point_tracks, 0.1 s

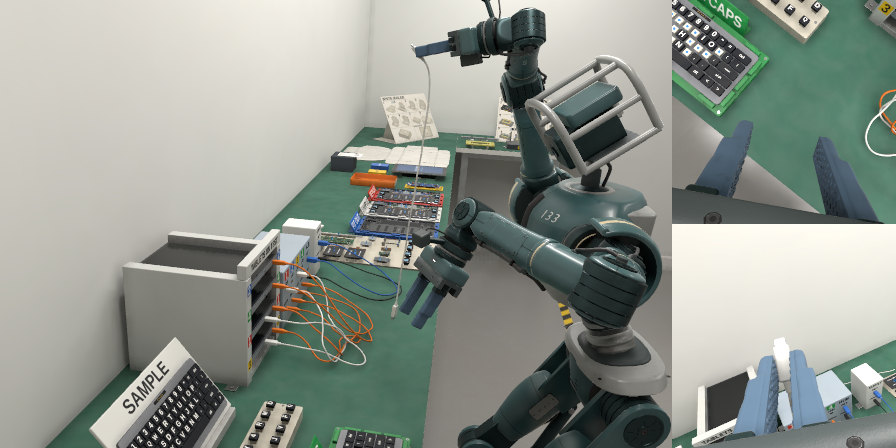R 177 -349 1272, -86 5 51, 48 -27 84, 11. L 141 166 1159, -51 85 14, -26 -31 91, 50. Base. Camera 1544, 4 -95 -31
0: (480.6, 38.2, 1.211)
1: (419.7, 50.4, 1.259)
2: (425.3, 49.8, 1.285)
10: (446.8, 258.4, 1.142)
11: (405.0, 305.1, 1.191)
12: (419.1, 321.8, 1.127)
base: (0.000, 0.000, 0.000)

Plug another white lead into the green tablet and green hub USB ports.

0: (480.7, 38.0, 1.211)
1: (420.9, 50.1, 1.264)
2: (424.5, 49.7, 1.280)
10: (446.8, 258.3, 1.142)
11: (405.0, 305.0, 1.191)
12: (419.1, 321.6, 1.127)
base: (0.010, 0.029, -0.030)
